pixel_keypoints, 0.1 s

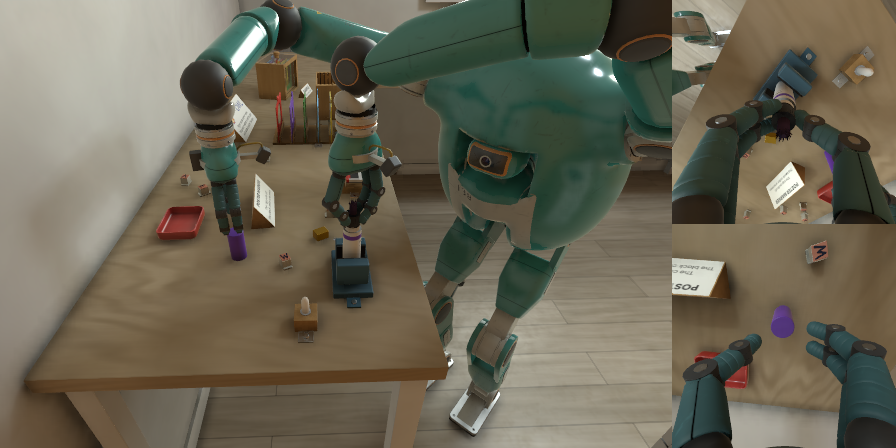R -192 -14 719, 0 82 58, 26 56 -79, 47, tips 0 -33 146, 12 32 147, -12 32 147. L 29 -15 651, 0 82 58, -79 36 -51, 12, tips 0 17 145, 12 -11 146, -12 -14 146. Base. Camera 501, 0 -82 -58

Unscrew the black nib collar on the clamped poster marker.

R384397501394471503396503497t500500500i500500500m500500500 L517383508514487508518477506t500467481i500526486m500529485 B500500500
